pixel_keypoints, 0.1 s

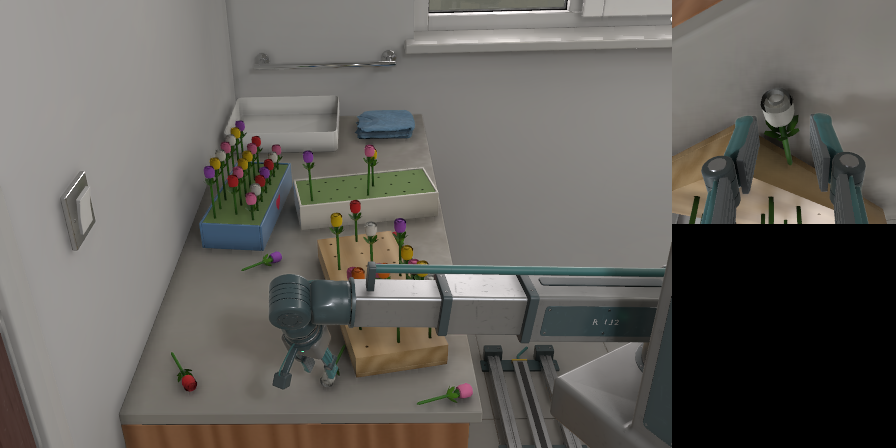R -30 267 1408, 20 61 77, -91 -18 38, 35. Base. Camera 983, -3 -87 -49

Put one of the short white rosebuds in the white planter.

R475671508501721510475712507
